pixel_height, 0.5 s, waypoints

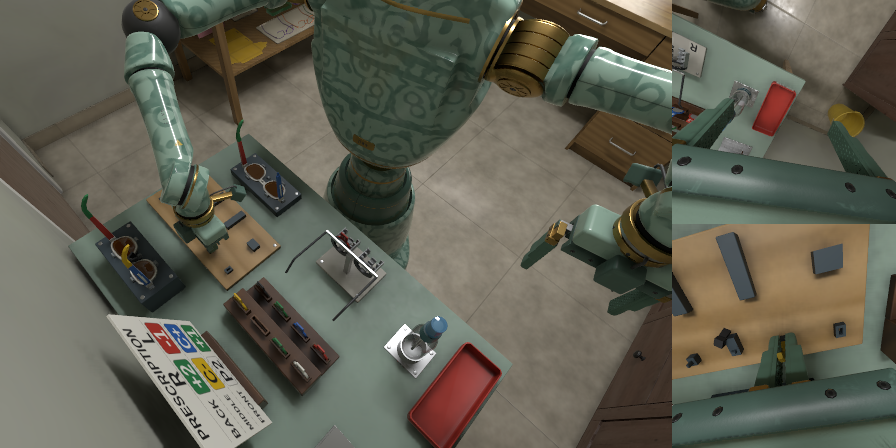R -227 722 359, -3 100 -3, 71 0 -70, 6. L 347 449 182, 0 100 0, 85 0 -53, 110. Base. Camera 759, 5 86 50, 100 -6 0

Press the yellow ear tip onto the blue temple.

R219225080501500499494 L572281310 B500500500
